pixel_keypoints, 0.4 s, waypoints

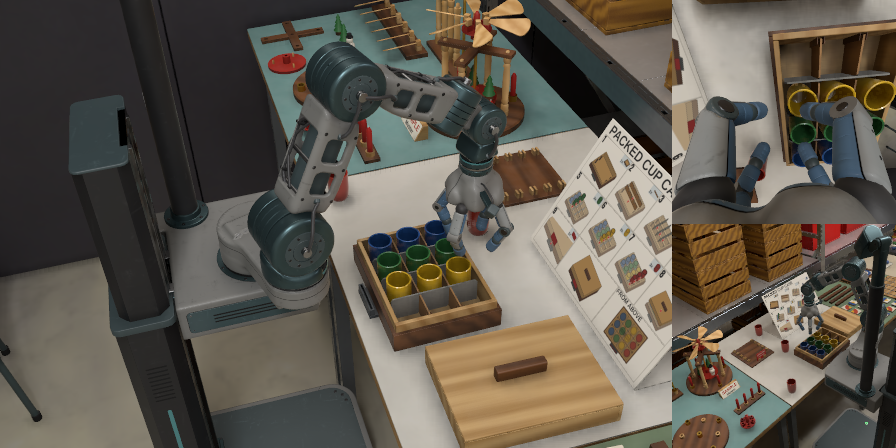R 256 22 1569, 5 77 64, -82 -33 47, 65, tips 0 -42 158, 42 0 157, 0 42 158, -42 0 158. Base. Camera 1142, -7 -78 -63

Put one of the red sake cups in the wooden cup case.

R660400536670491529645461538t500501500i500500500m500500500r500500500 B500500500
